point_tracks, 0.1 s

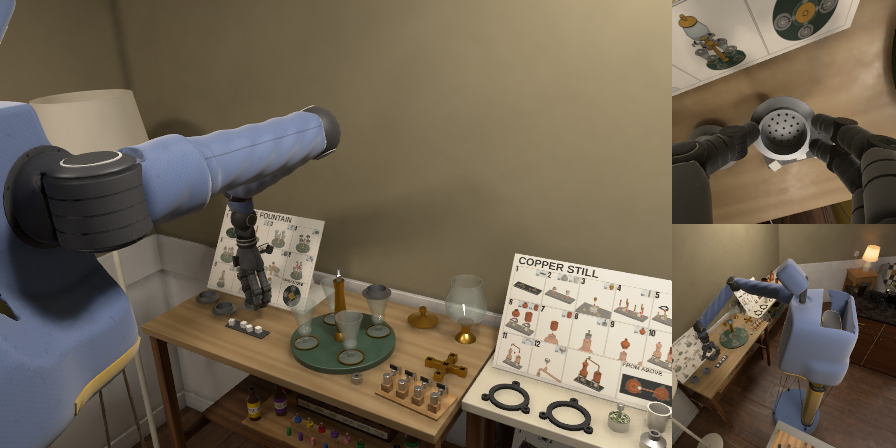R -254 228 1762, 6 93 35, 56 26 -79, 55, tips 0 -38 176, 15 39 178, -15 40 178. Base. Camera 891, -6 -93 -35
0: (248.4, 261.6, 1.720)
1: (247.7, 292.5, 1.792)
2: (258.4, 301.3, 1.733)
3: (0.000, -0.038, 0.176)
4: (0.015, 0.039, 0.178)
5: (-0.015, 0.040, 0.178)
base: (0.000, 0.000, 0.000)

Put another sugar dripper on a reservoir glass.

0: (253.6, 254.5, 1.668)
1: (253.6, 287.7, 1.734)
2: (262.5, 294.7, 1.687)
3: (0.000, -0.028, 0.174)
4: (0.015, 0.029, 0.176)
5: (-0.015, 0.031, 0.176)
